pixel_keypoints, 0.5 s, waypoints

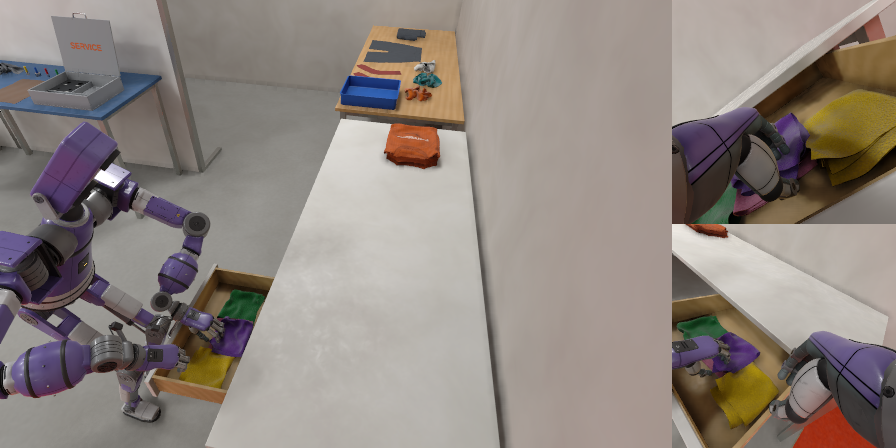R -478 399 1140, -11 55 82, 97 -10 20, 30, tips 15 24 124, 21 69 125, 4 69 125, -13 70 122. L -444 411 1406, 29 76 59, -94 10 33, 36, tips 15 -21 124, 21 -72 125, 4 -72 125, -13 -73 122. Base. Camera 1956, 2 -75 -66

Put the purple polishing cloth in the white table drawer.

R325685500324705499347701501t500499501i500500500m500501500r500500500 L360640502369670503384670500t500500500m500500500r500500500 B501500500
